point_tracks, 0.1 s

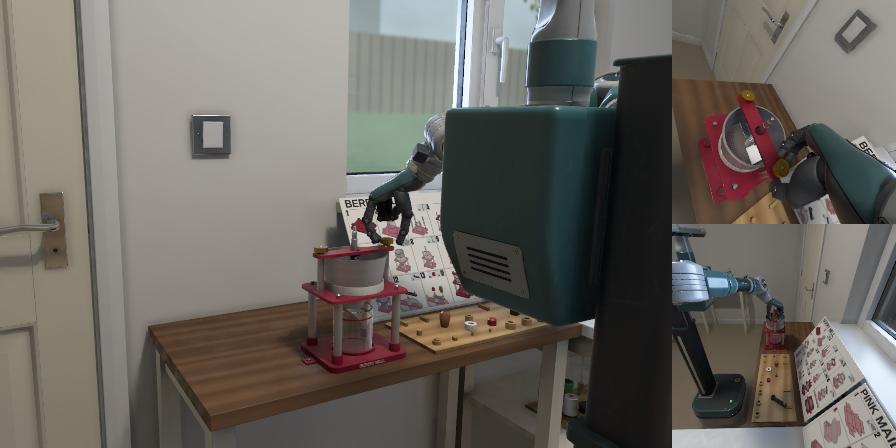R 101 26 1113, -1 98 17, -91 -8 41, 32, tips 15 23 125, 24 71 125, 6 70 125, -10 40 66, -22 39 60. Base. Camera 445, 2 -98 -18
0: (388.4, 174.7, 1.092)
1: (399.8, 237.5, 1.102)
2: (374.5, 235.1, 1.123)
3: (0.015, 0.023, 0.125)
4: (0.024, 0.071, 0.125)
5: (0.006, 0.070, 0.125)
6: (-0.010, 0.040, 0.066)
7: (-0.022, 0.039, 0.060)
base: (0.000, 0.000, 0.000)

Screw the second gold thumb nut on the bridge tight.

0: (388.8, 174.3, 1.094)
1: (400.3, 236.2, 1.112)
2: (373.4, 235.3, 1.117)
7: (-0.021, 0.039, 0.059)
